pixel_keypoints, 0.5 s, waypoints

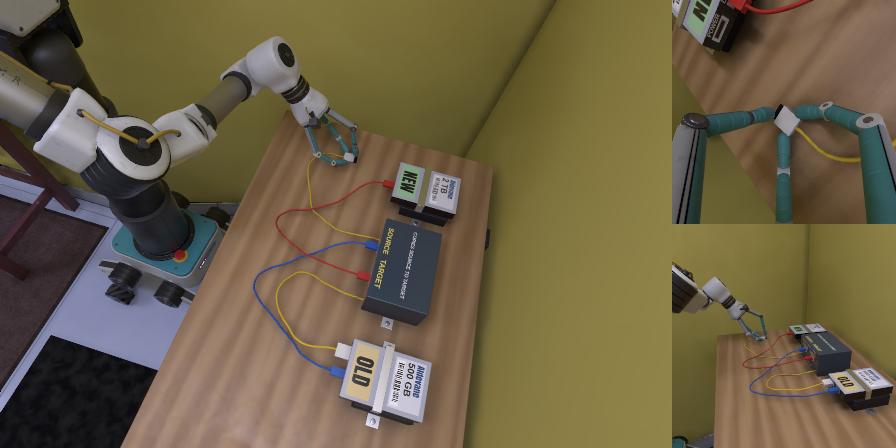R 30 -174 972, 54 52 67, -81 12 57, 27, tips 0 -19 200, 18 10 200, -18 10 200. Camera 781, 8 -48 -87

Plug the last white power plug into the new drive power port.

R483346502517393504503398500t500500499i495500500m504501500
